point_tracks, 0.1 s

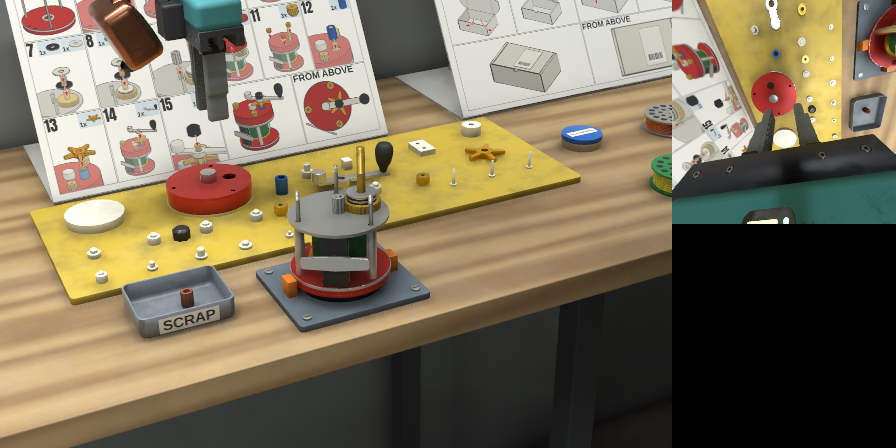R -130 -126 1114, 4 89 45, 41 40 -82, 28. Base. Camera 515, -3 -89 -45
0: (199.8, -12.0, 1.060)
1: (203.6, 95.2, 1.134)
2: (218.2, 109.1, 1.095)
base: (0.000, 0.000, 0.000)

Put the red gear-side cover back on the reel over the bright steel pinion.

0: (193.3, 34.1, 1.099)
1: (197.0, 134.5, 1.173)
2: (210.9, 149.5, 1.134)
base: (0.000, 0.000, -0.001)
